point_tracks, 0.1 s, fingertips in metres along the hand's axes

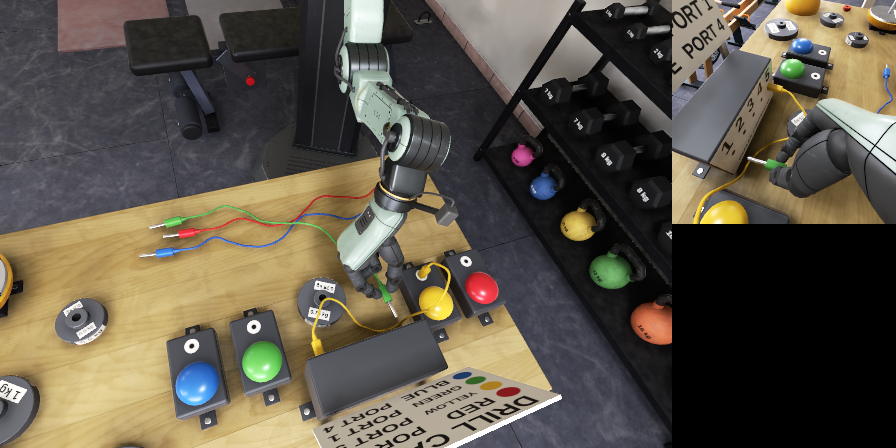R 81 111 657, 33 72 61, -92 38 4, 0, tips 21 42 149, 22 70 150, 8 54 76, -13 51 68. Base. Camera 679, 12 -51 -85
0: (361.9, 238.8, 0.584)
1: (386.9, 284.2, 0.657)
2: (376.1, 288.6, 0.658)
3 thumb: (0.021, 0.042, 0.149)
4 index: (0.022, 0.070, 0.150)
5 middle: (0.008, 0.054, 0.076)
6 ring: (-0.013, 0.051, 0.068)
base: (0.000, 0.000, 0.000)

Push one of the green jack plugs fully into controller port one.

0: (361.8, 238.8, 0.584)
1: (386.7, 284.2, 0.657)
2: (376.1, 288.5, 0.658)
3 thumb: (0.022, 0.048, 0.148)
4 index: (0.022, 0.064, 0.149)
5 middle: (0.008, 0.053, 0.078)
